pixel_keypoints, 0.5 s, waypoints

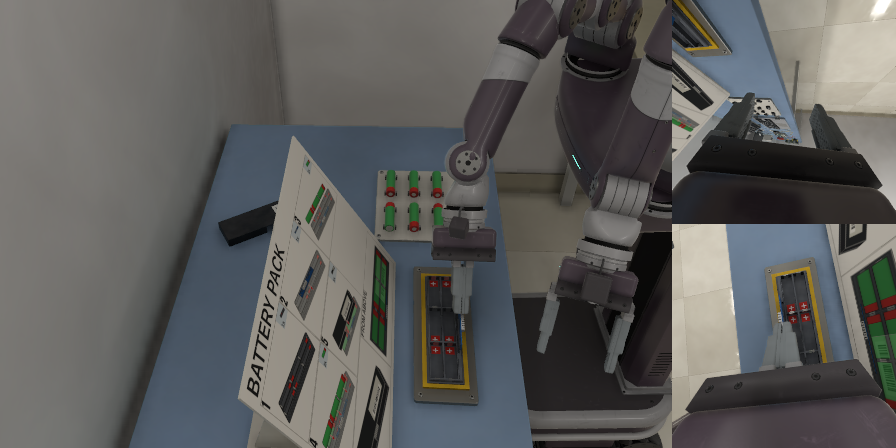R 196 127 1052, -2 99 11, -100 -3 8, 0. L 327 174 907, -22 97 12, 92 24 -30, 78. Camera 896, -4 -71 -70

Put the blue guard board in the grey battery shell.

R624508505625621505615620505 L760563500
